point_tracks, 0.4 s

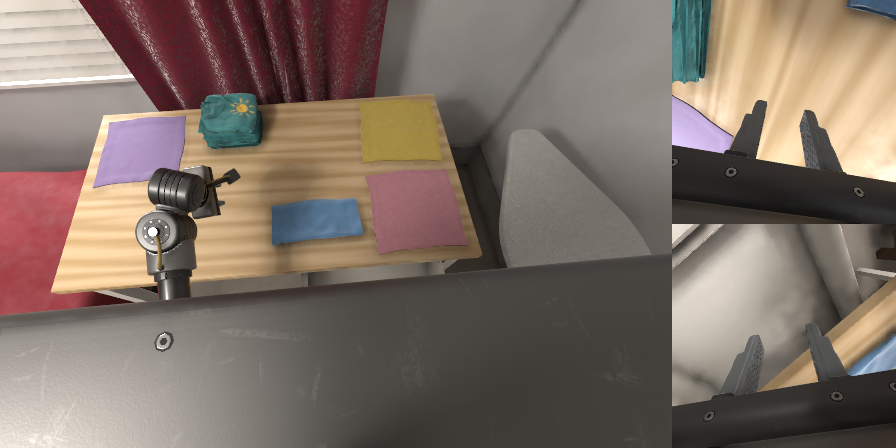R 82 188 695, -31 17 94, -90 -37 -23, 44. L -301 -76 751, -5 -7 100, 17 98 7, 35. Base. Camera 1616, 0 -40 -91
0: (395.2, 308.0, 0.582)
1: (381.5, 307.0, 0.702)
2: (357.8, 298.6, 0.688)
10: (196.9, 191.3, 0.631)
11: (218.9, 203.9, 0.753)
12: (214.5, 182.4, 0.749)
base: (0.000, 0.000, 0.000)

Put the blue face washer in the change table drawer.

0: (376.3, 281.6, 0.601)
1: (369.3, 283.9, 0.722)
2: (344.6, 278.8, 0.708)
10: (196.9, 191.2, 0.631)
11: (219.0, 203.9, 0.753)
12: (214.6, 182.3, 0.749)
